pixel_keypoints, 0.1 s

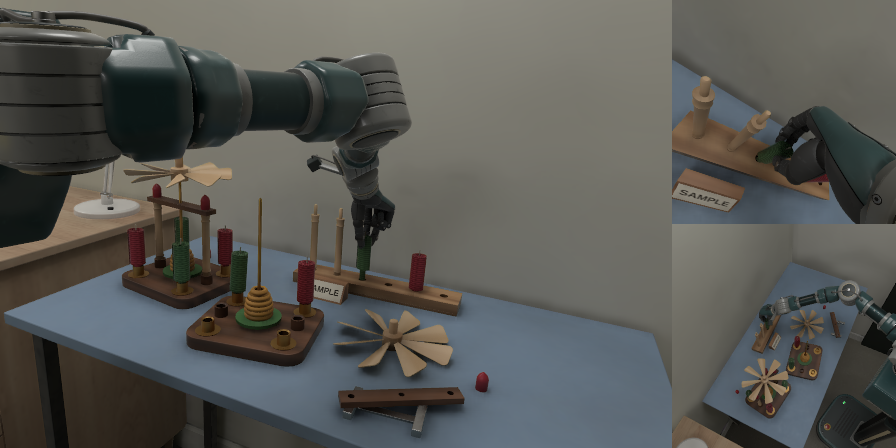R 62 37 1069, -6 96 28, 49 -21 85, 15, tips 15 32 123, 23 63 125, 6 62 124, -10 41 58, -21 41 52. Base. Camera 1248, 6 -96 -28

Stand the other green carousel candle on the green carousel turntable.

R531426469524511476529508464t503523491i499487496m500488495r499501499l500500499 B500500500
